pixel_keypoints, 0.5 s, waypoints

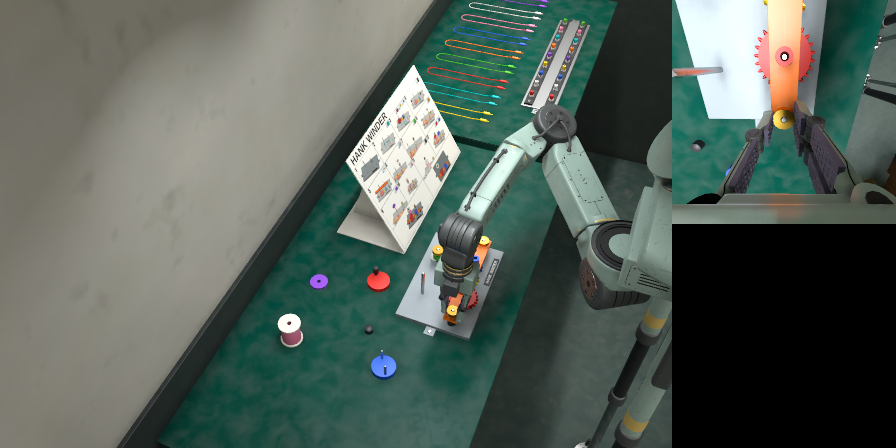R 263 188 1578, 6 68 73, 90 27 -33, 25. Base. Camera 1361, -6 -68 -73

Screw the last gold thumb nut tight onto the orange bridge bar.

R619573501615618501616628502 B500500500
